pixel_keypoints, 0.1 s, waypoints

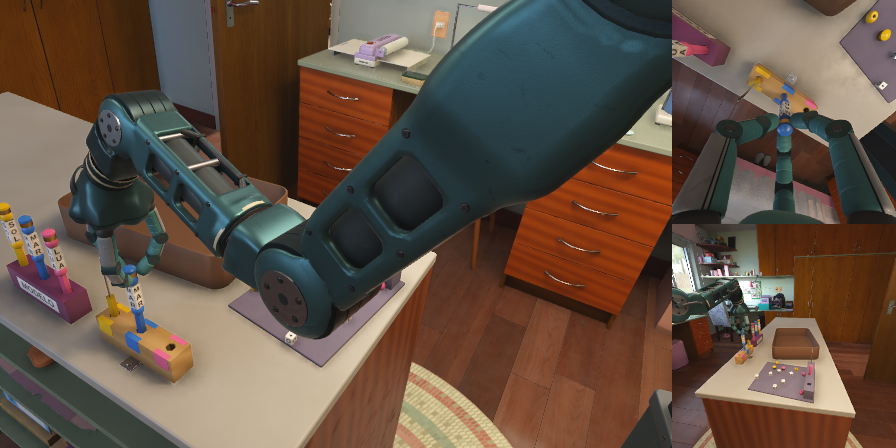R -287 63 674, -6 83 56, 89 30 -34, 16, tips 0 -16 153, 15 9 152, -13 8 153. Base. Camera 614, 6 -83 -56

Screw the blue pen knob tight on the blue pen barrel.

R276454499278564489308567509t500497500i503502500m497502500
